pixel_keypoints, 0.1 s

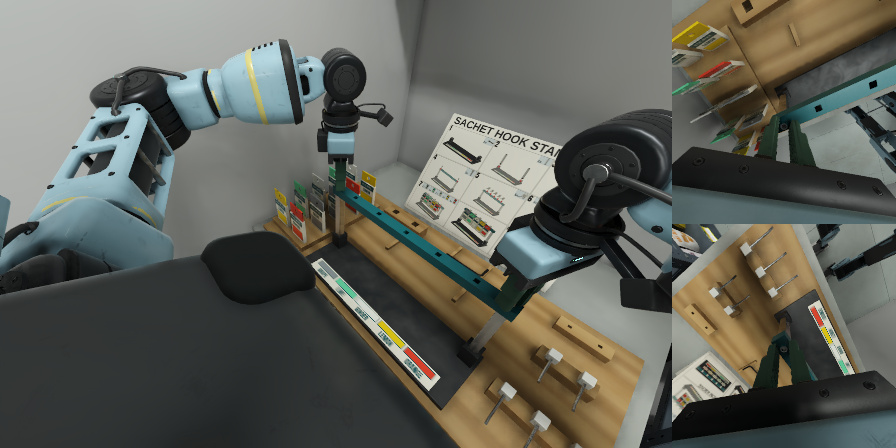R 241 101 362, 1 75 67, -94 23 -24, 15. L 10 -91 578, 0 75 66, -2 66 -75, 15. Base. Head 51 41. Camera 1390, 0 -75 -66

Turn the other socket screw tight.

R724514500681606495669612505 L504355500503440510504433490 B500500500 E500500
